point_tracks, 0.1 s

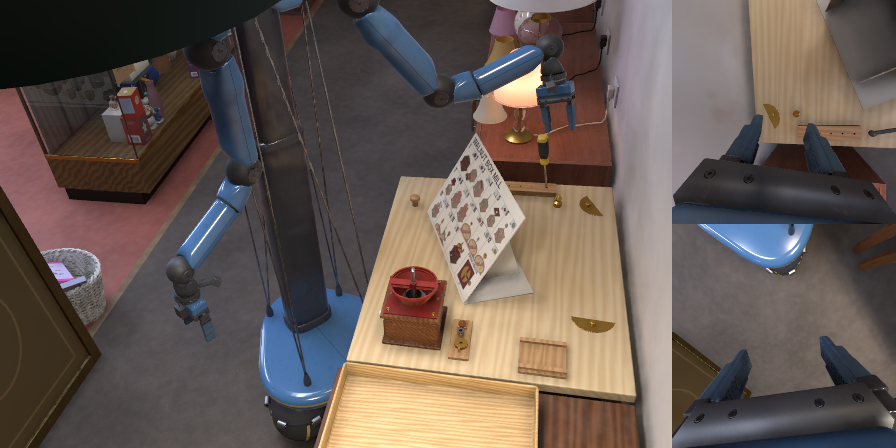R -395 299 1945, 10 78 61, 71 38 -60, 94. L 639 -278 1923, 23 93 29, -82 2 57, 57. Base. Camera 2111, -10 -78 -61
0: (188.4, 296.9, 1.871)
1: (186.7, 317.6, 1.979)
2: (209.8, 336.2, 1.911)
10: (553.5, 84.0, 1.888)
11: (545.6, 127.0, 1.945)
12: (572.8, 124.2, 1.901)
base: (0.000, 0.000, 0.000)

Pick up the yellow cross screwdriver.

0: (188.1, 296.3, 1.872)
1: (186.5, 317.1, 1.980)
2: (209.6, 335.6, 1.911)
10: (552.9, 83.2, 1.890)
11: (545.0, 126.2, 1.946)
12: (572.2, 123.4, 1.902)
base: (-0.032, 0.003, 0.000)
